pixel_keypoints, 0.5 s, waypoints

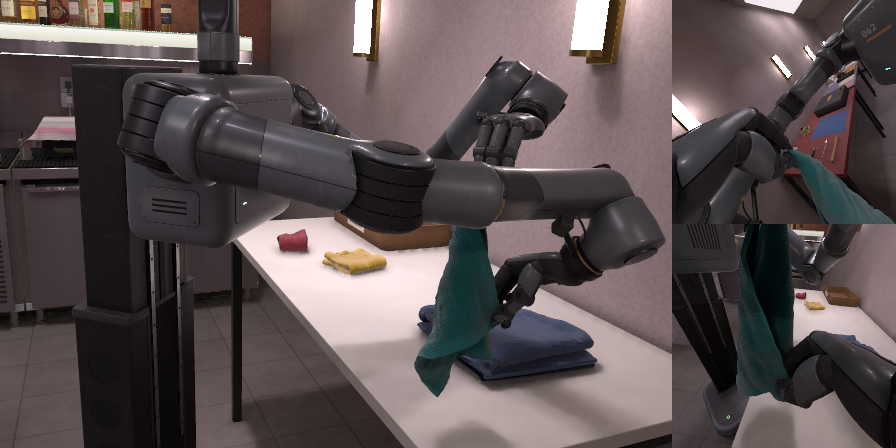R 241 137 908, -56 83 10, -22 -26 94, 0, tips 17 42 121, 24 58 124, 6 57 123, -13 56 121. L 220 -64 884, -31 92 -22, 43 34 84, 0, tips 18 -43 121, 24 -58 124, 6 -55 123, -13 -53 121. Base. Camera 1367, 4 -97 -25

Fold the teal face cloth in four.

R704536502t502516494i499487496m500495499r500498500 L669326500t502485493i499512495m500502499r500500500
